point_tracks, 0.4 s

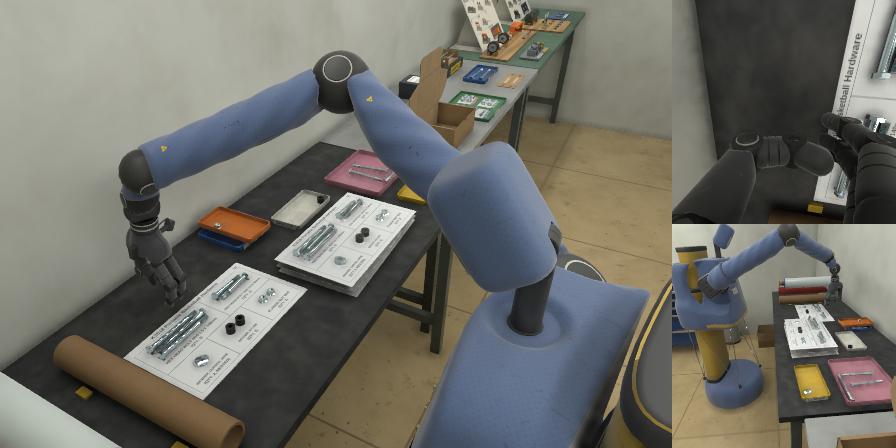R -433 152 1302, -8 80 59, 86 35 -36, 7, tips 0 30 120, 15 59 178, -15 58 178. Base. Camera 881, -2 -83 -55
0: (147.5, 247.5, 1.232)
1: (149.6, 284.4, 1.307)
2: (157.9, 288.8, 1.298)
3: (0.000, 0.030, 0.120)
4: (0.015, 0.059, 0.178)
5: (-0.015, 0.058, 0.178)
base: (0.000, 0.000, 0.000)

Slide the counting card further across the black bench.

0: (149.2, 254.8, 1.242)
1: (151.3, 291.2, 1.317)
2: (159.3, 295.3, 1.308)
3: (0.000, 0.031, 0.123)
5: (-0.015, 0.059, 0.178)
